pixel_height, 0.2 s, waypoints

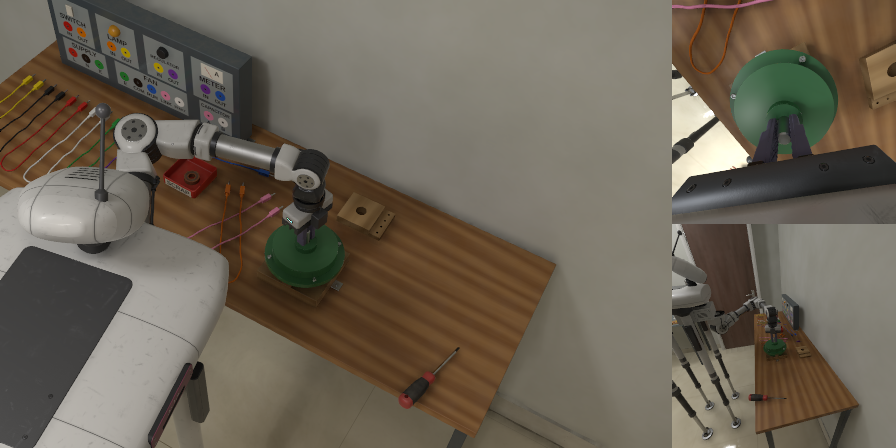R 48 1442 1109, 1 100 0, 68 0 74, 17. Base. Camera 1569, 6 78 62, 100 -8 0

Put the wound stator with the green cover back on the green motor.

R305235128500500500522 B500500500
